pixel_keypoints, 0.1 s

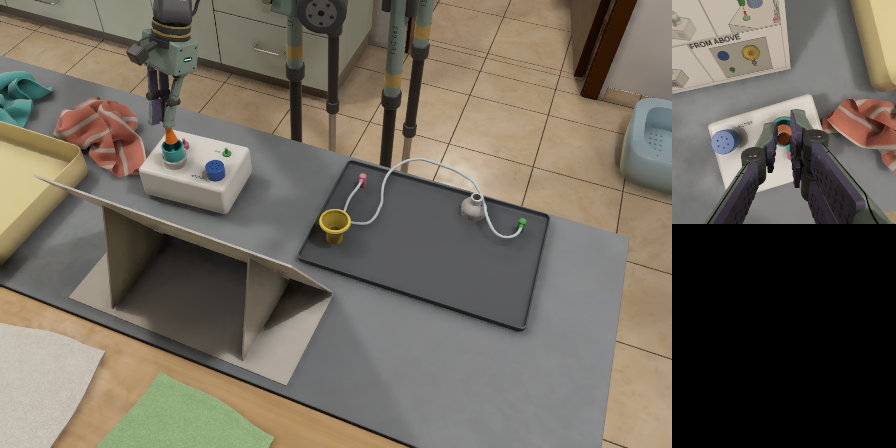R -308 -194 1153, -21 83 52, -82 -44 37, 12. Camera 938, 2 -65 -76

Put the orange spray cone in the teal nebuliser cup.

R334244502333343504325337500
